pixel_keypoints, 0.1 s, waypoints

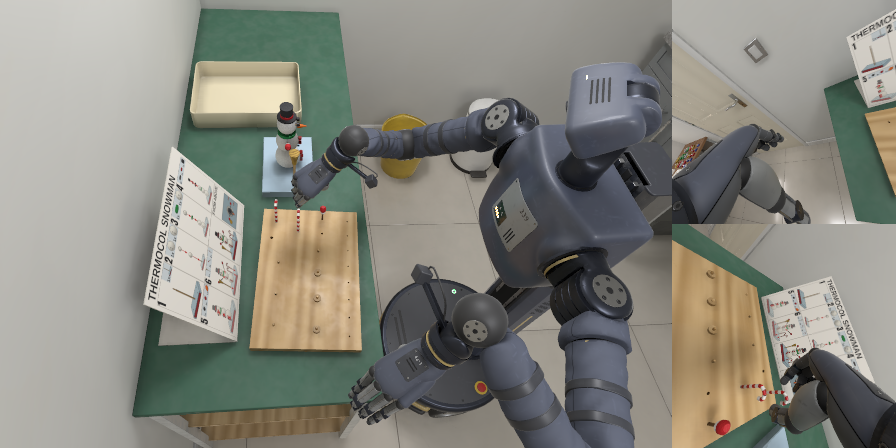R -80 -65 1146, -30 32 90, -71 55 -44, 18, tips 15 23 124, 16 70 125, 6 44 73, -10 41 65, -21 39 59. L 83 263 721, -7 54 84, 87 -37 31, 96, tips 15 12 123, 21 -106 124, 4 -106 125, -13 -107 122, -28 -104 102. Base. Camera 1090, 7 -54 -84

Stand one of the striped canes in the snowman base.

R476444518468471512460479514t500504499i501495499m500500498r500500498l500501498 L562702500 B500500500
